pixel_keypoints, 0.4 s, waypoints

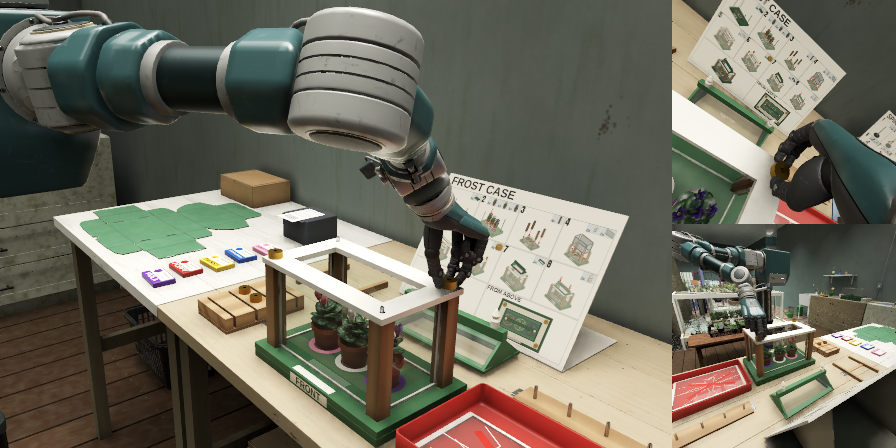R 170 82 908, -1 95 30, 78 -18 59, 18, tips 16 32 123, 24 64 125, 7 65 125, -9 41 58, -21 41 52. Base. Camera 565, 1 -95 -30

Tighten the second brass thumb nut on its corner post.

R615465501602576516617578487t500506499i499497500m499495499r499501499l500501499 B500500500
